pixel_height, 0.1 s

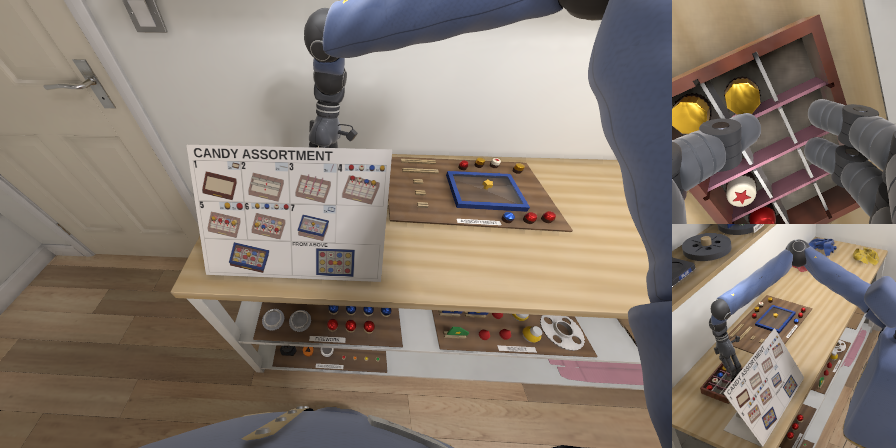R -39 485 624, -10 98 -18, -47 -21 -86, 33, tips 0 -29 177, 15 26 178, -15 27 178. Base. Camera 554, 0 75 67, 100 0 0

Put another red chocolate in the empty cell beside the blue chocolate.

R321177064499500501501t500500500i500500500m500500500 B500500500
